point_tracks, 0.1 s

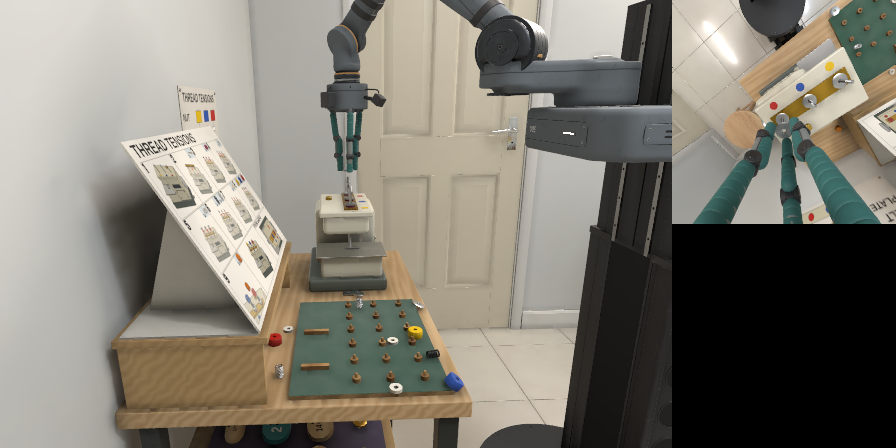R 31 -148 1104, 2 96 26, 15 26 -96, 26. Base. Camera 413, -2 -96 -26
0: (346.6, 116.3, 1.073)
1: (345.7, 163.7, 1.126)
2: (348.8, 166.0, 1.082)
base: (0.000, 0.000, 0.000)

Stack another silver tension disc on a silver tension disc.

0: (346.1, 118.3, 1.077)
1: (345.4, 165.6, 1.127)
2: (348.0, 167.6, 1.092)
